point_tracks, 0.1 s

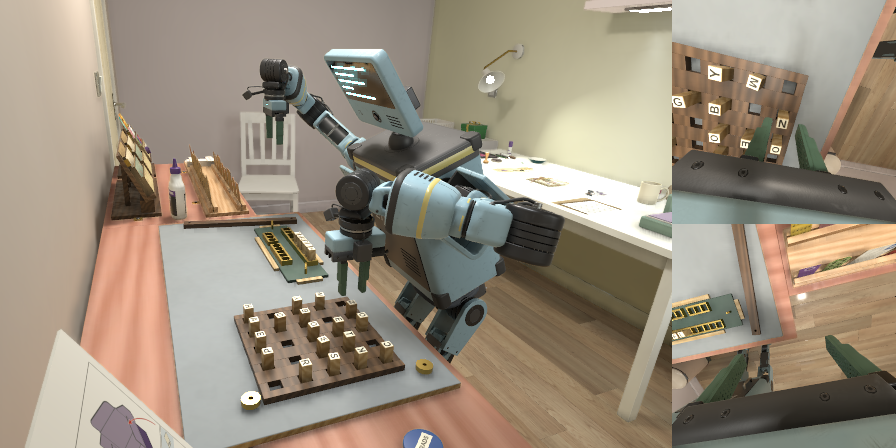R -202 -284 1471, -4 94 35, -39 -33 86, 110. L 33 129 919, -5 94 35, 92 -9 37, 33. Base. Camera 1509, 4 -94 -35
0: (273.3, 98.7, 1.429)
1: (279.0, 140.0, 1.415)
2: (268.3, 133.3, 1.527)
10: (354.8, 231.7, 0.877)
11: (363.0, 284.2, 0.929)
12: (339.2, 288.0, 0.909)
base: (0.000, 0.000, 0.000)

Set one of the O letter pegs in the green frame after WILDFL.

10: (363.4, 241.4, 0.843)
11: (371.6, 295.6, 0.894)
12: (347.1, 299.8, 0.874)
